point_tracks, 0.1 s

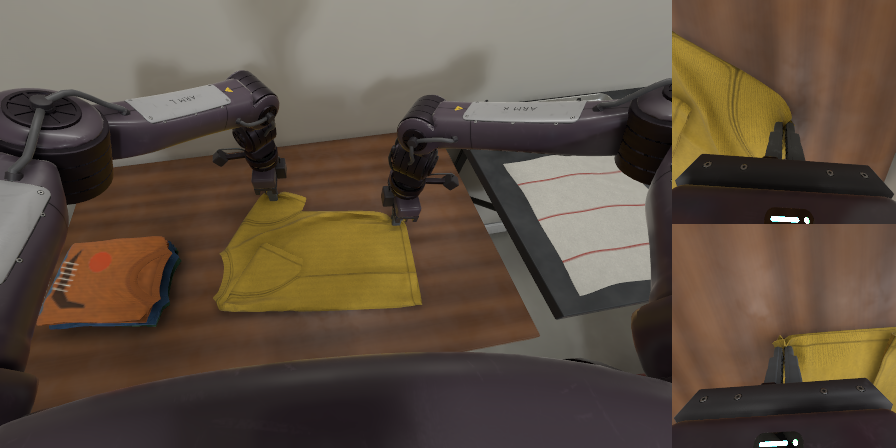R 145 -12 730, 0 52 85, 6 85 -52, 3. L -158 -74 761, 0 52 85, -6 -85 52, 4. Base. Camera 631, 0 -52 -85
0: (404.6, 187.2, 0.628)
1: (394.3, 214.2, 0.736)
2: (395.9, 222.1, 0.724)
10: (262.7, 160.4, 0.658)
11: (272.5, 189.7, 0.767)
12: (272.1, 197.4, 0.755)
base: (0.000, 0.000, 0.000)

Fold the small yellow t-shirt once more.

0: (405.6, 187.4, 0.621)
1: (394.8, 213.2, 0.731)
2: (396.6, 222.3, 0.718)
10: (260.2, 156.8, 0.643)
11: (270.7, 186.0, 0.753)
12: (270.3, 194.5, 0.740)
